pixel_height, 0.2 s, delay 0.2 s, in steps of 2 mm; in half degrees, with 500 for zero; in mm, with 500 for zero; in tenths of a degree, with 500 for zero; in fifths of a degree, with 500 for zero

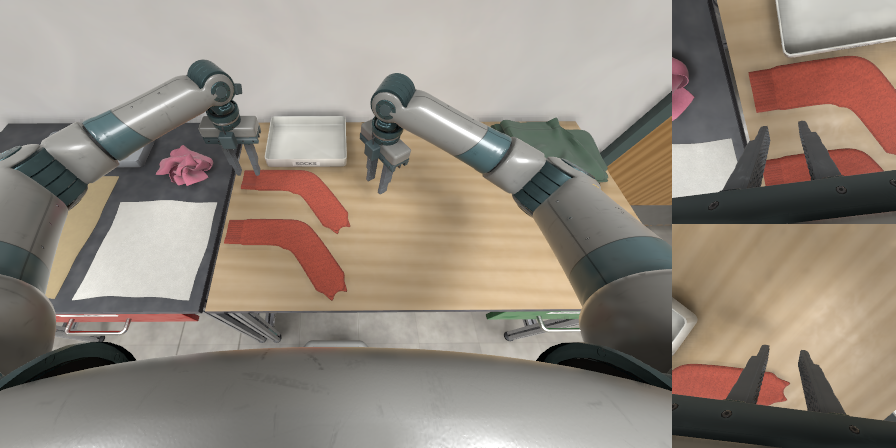R 113 598 476, 1 100 0, 54 0 -84, 43. L -251 599 522, 1 100 -1, 100 -1 0, 42. Base. Head 0 60. Camera 1509, 0 87 50, 100 0 0

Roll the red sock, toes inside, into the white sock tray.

R349202435500498500498 L247170434501499500500 B500500500
